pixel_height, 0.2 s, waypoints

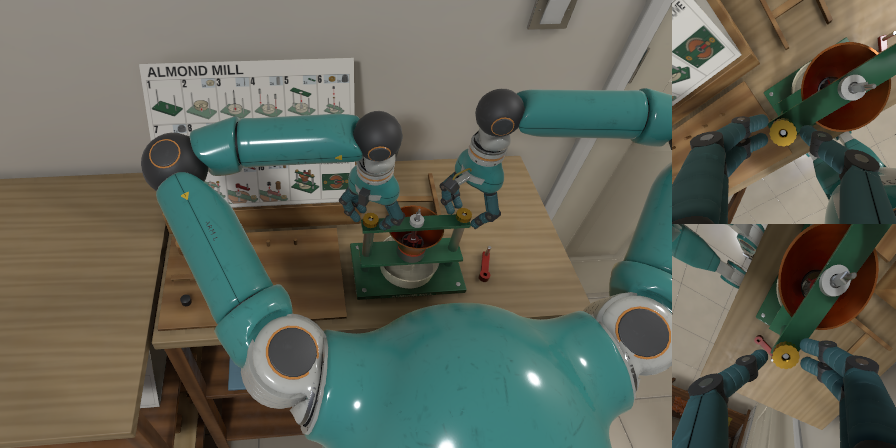R 261 708 620, 0 100 0, -64 0 77, 35, tips 0 -26 146, 12 25 146, -12 26 147. L 82 709 605, 4 98 17, 86 5 -51, 34, tips 0 26 146, 12 -25 147, -12 -25 146. Base. Camera 890, 2 77 64, 100 -2 0

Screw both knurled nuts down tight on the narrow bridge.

R465212181500445500501t500500500i500500500m500500500 L371216182500445500500t500500500i500500500m500500500 B500500500
